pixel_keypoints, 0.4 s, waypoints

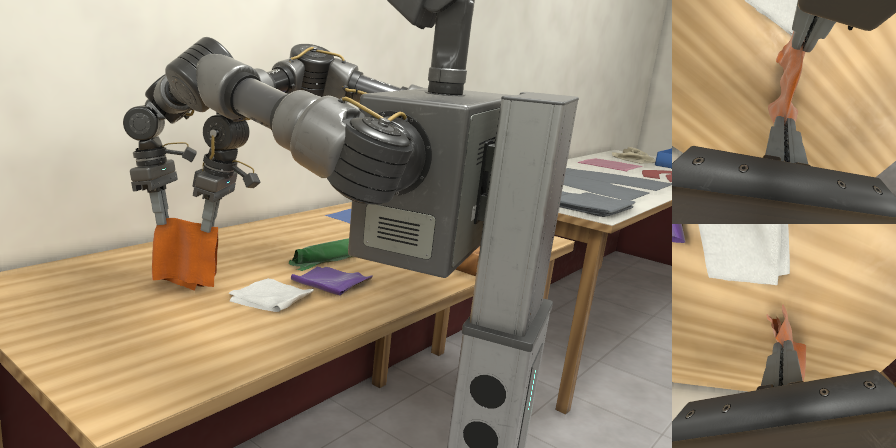R -275 3 1320, -25 92 31, -23 26 -94, 2. L -378 -12 1341, 11 96 24, -23 26 -94, 3. Base. Camera 1346, 7 -96 -28

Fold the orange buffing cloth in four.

R382411497373489495370492499 L317399497325481499328479495 B500500500
